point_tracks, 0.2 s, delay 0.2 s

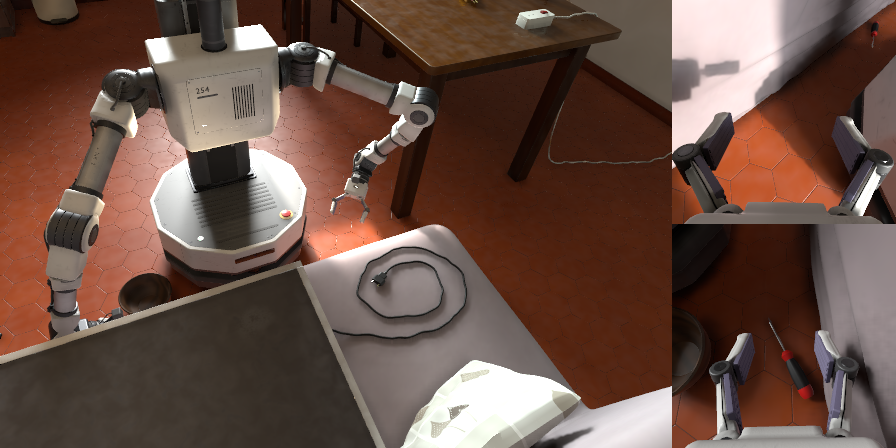R -578 333 1399, 65 23 73, 43 68 -60, 62. L 36 -20 1614, -32 93 -17, -94 -29 19, 96. Camera 1465, 7 -68 -73
0: (100.9, 332.1, 1.312)
1: (139.1, 323.2, 1.424)
2: (144.1, 345.9, 1.374)
10: (356.4, 185.3, 1.634)
11: (329.7, 212.5, 1.624)
12: (361.4, 222.2, 1.603)

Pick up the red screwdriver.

0: (105.0, 339.2, 1.341)
1: (142.1, 330.0, 1.453)
2: (147.1, 352.4, 1.404)
10: (355.2, 193.7, 1.663)
11: (329.0, 220.4, 1.654)
12: (360.1, 230.0, 1.632)
